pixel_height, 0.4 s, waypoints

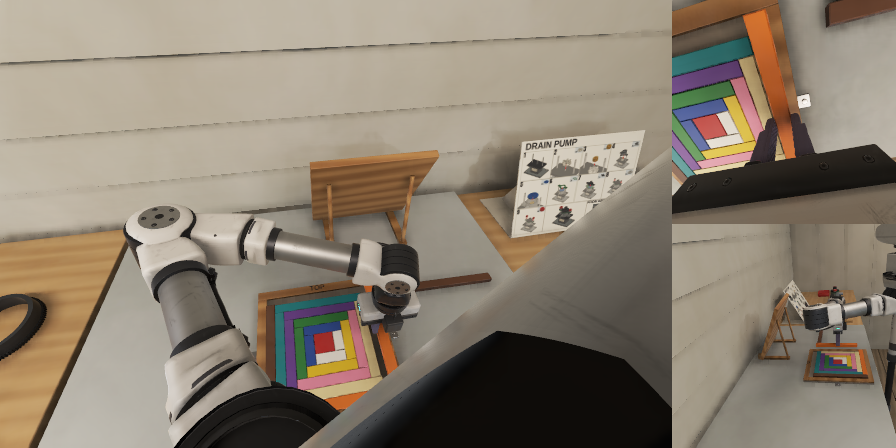R 101 590 244, 1 100 0, 99 -1 16, 21. Base. Camera 657, 0 73 68, 100 0 0

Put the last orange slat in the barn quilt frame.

R379325067500500500491 B500500500
